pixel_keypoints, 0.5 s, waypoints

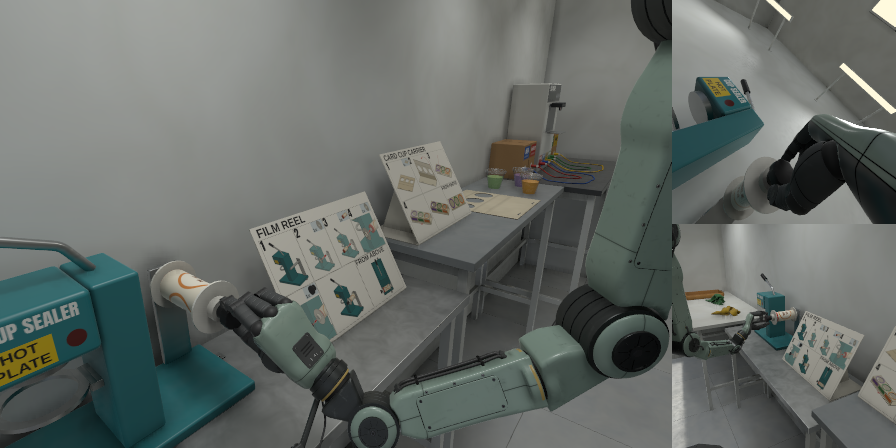R -160 149 629, -76 -20 62, -22 -81 -54, 22, tips 20 28 149, 20 86 151, 8 52 89, -13 48 79. Base. Camera 1297, -1 -95 -32

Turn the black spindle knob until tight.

R452681503402646493398629510t501517496i503481495m500500494r500500495 B500500500
